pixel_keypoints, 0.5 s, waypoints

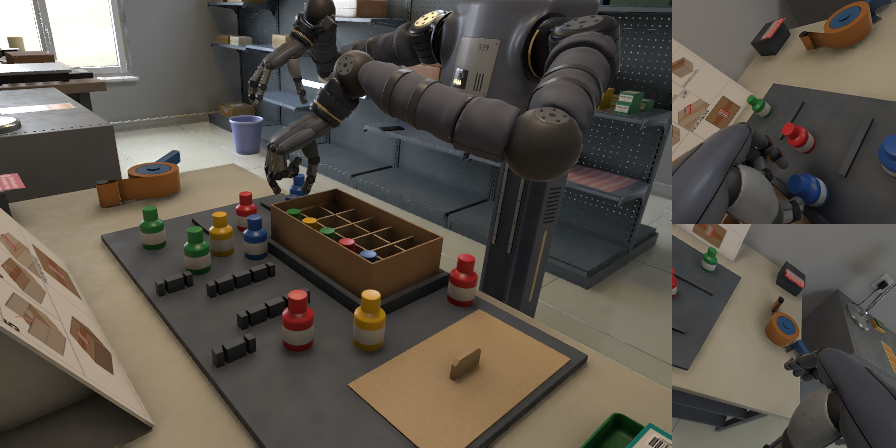R -132 -292 1119, -3 91 41, -91 15 -38, 96, tips 15 -12 123, 21 106 124, 4 106 125, -13 107 122, -28 104 102. L -79 -66 842, -3 91 41, 99 -4 15, 21, tips 15 -21 124, 15 -72 125, 7 -43 74, -10 -40 66, -21 -39 59. Base. Camera 386, 3 -91 -41

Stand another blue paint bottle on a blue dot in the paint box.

R443234500 L454354507464454506445455507t500495500i500505500m500500499r500500500l500500500 B500500500
